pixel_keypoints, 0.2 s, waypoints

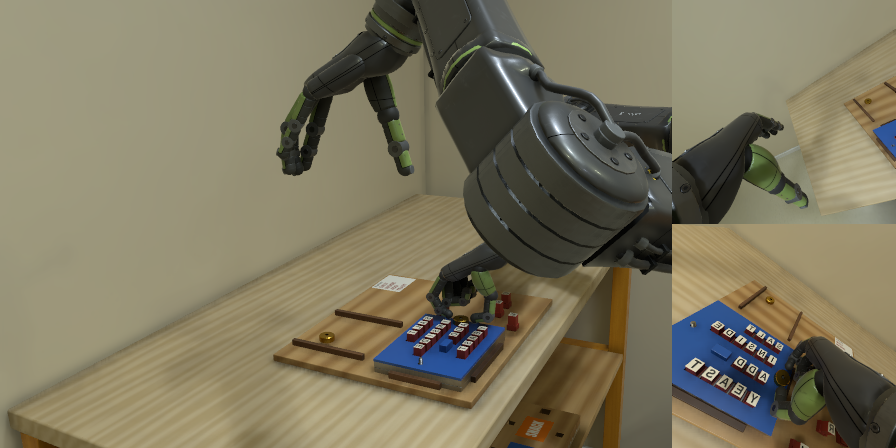R 202 159 1151, -2 99 17, -87 -10 48, 17, tips 17 24 107, 17 68 108, 6 44 68, -10 42 60, -22 40 55. L 16 -65 755, 5 96 27, 91 6 -41, 96, tips 15 12 123, 21 -106 124, 4 -106 125, -13 -107 122, -28 -104 102. Base. Camera 515, -5 -96 -27

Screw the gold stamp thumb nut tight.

R627537500633646506614645494t500501500i500499500m500500506r500499506l501499505 L509233500 B500500500
